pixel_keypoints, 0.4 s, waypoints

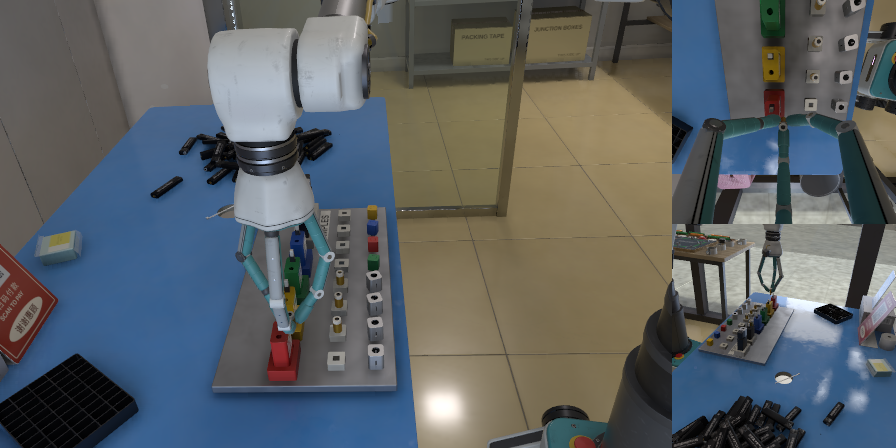R -54 110 648, 6 84 54, 85 24 -48, 8, tips 0 -11 199, 8 5 199, -9 5 199. Base. Camera 538, -6 -84 -54

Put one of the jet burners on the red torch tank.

R426511496433633494447641499t500505498i491494496m509495497 B500500500
